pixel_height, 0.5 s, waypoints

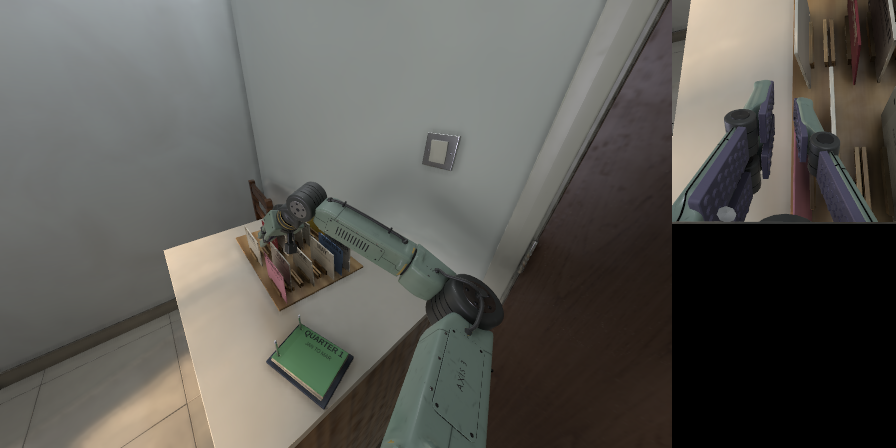R -206 371 558, -58 68 44, 76 27 58, 14. Base. Camera 553, 0 50 87, 100 0 0

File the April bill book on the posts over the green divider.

R257235157526503480500
